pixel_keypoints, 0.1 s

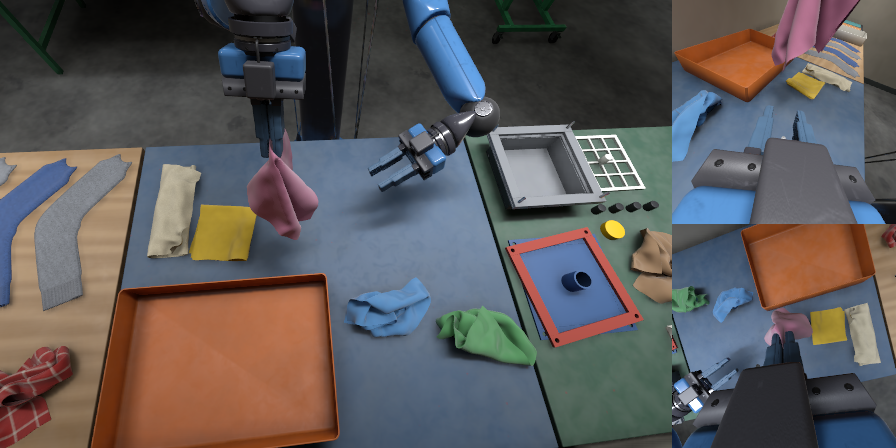R -91 -111 429, -5 77 63, -100 -3 -5, 6. L 89 -95 615, -85 51 11, -46 -83 32, 31. Base. Camera 704, 6 -39 -92

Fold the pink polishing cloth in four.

R427240500443383500428382500 B500500500
